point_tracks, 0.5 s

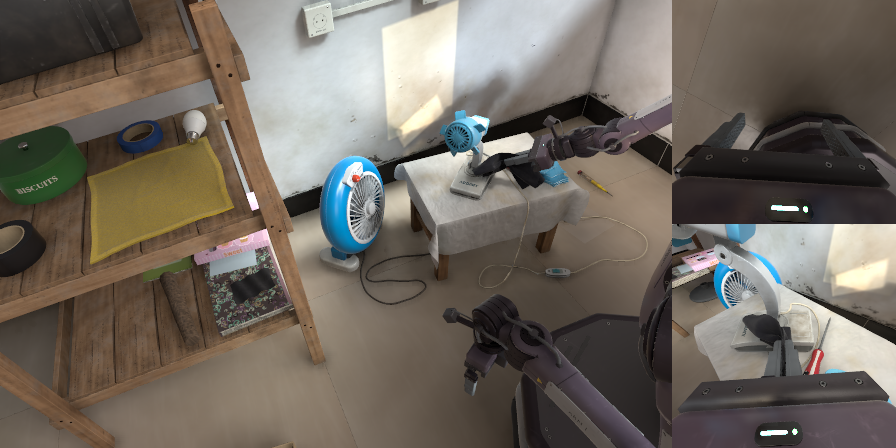R 516 -189 1357, -71 14 69, 44 -68 59, 4. L 325 317 1002, 13 69 71, 65 -60 47, 110. Base. Camera 1285, -13 -69 -71
0: (550.5, 149.4, 1.274)
1: (507.9, 161.9, 1.350)
2: (509.6, 157.1, 1.364)
10: (489.0, 339.6, 0.916)
11: (497.1, 345.8, 1.032)
12: (467.8, 390.3, 0.972)
base: (0.000, 0.000, 0.000)

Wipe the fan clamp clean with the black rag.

0: (530.0, 147.8, 1.327)
1: (490.2, 159.8, 1.404)
2: (491.7, 155.7, 1.416)
10: (488.8, 339.7, 0.917)
11: (497.0, 345.8, 1.032)
12: (467.7, 390.4, 0.972)
